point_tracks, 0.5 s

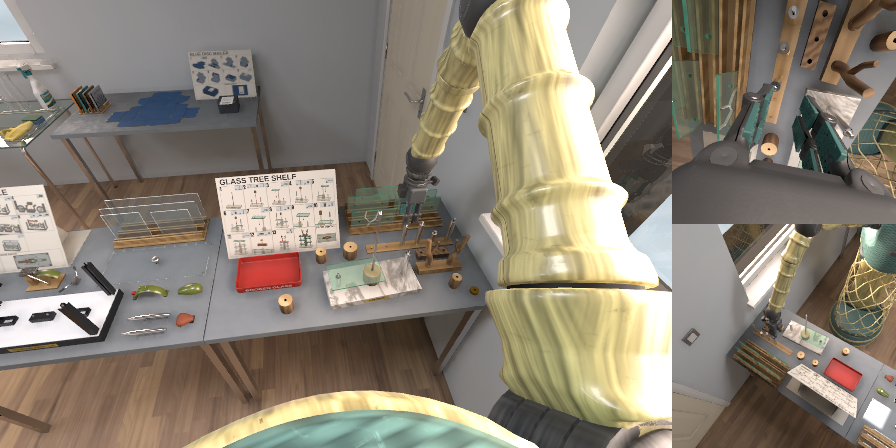R 247 -32 1040, 2 67 74, 9 74 -67, 37. Base. Head -23 45. Camera 895, 0 -71 -71
0: (413.8, 186.9, 0.951)
1: (405.8, 207.6, 1.059)
2: (409.9, 219.7, 1.021)
base: (0.000, 0.000, 0.000)
head: (-0.394, 0.782)

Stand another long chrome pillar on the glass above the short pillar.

0: (413.4, 189.5, 0.997)
1: (404.8, 210.8, 1.101)
2: (409.5, 221.9, 1.061)
head: (-0.392, 0.782)
